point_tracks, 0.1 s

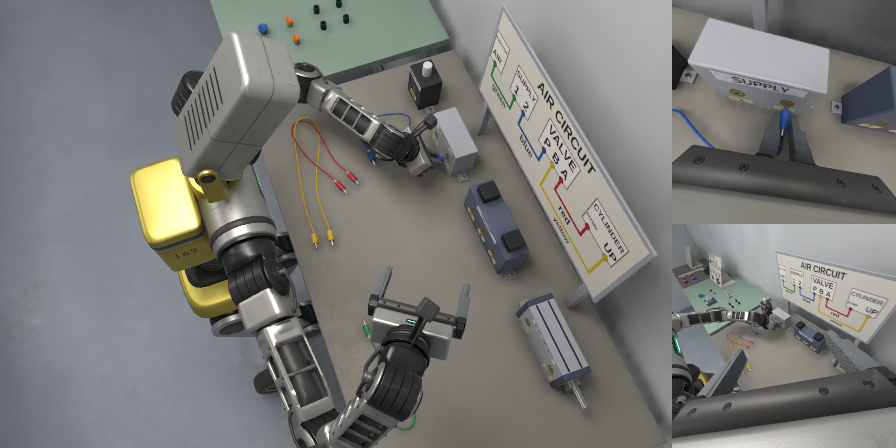R 138 93 917, 31 -58 75, 95 21 -22, 110. L 247 -161 1487, 63 12 76, 31 87 -39, 14. Base. Camera 1364, -4 -40 -91
0: (407.7, 339.6, 0.827)
1: (383.6, 273.2, 0.931)
2: (466.5, 293.0, 0.902)
10: (407.9, 148.4, 1.395)
11: (436.3, 164.2, 1.480)
12: (431.2, 153.1, 1.493)
base: (0.000, 0.000, 0.000)

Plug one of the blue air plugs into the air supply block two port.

0: (408.0, 339.7, 0.827)
1: (383.9, 273.3, 0.932)
2: (466.8, 293.1, 0.903)
10: (408.9, 148.1, 1.395)
11: (436.3, 161.6, 1.483)
12: (433.3, 155.0, 1.491)
